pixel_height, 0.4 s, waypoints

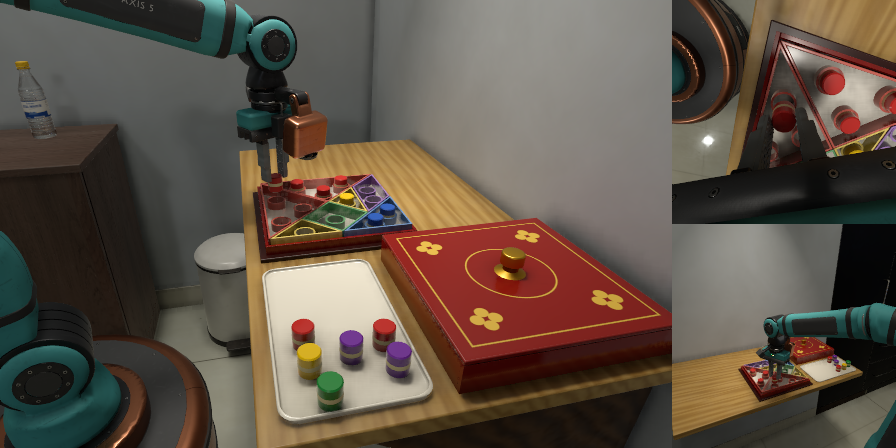R -116 285 752, 0 100 0, 74 0 67, 26. Camera 366, 0 46 89, 100 0 0

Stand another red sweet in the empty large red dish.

R274177071500501499497
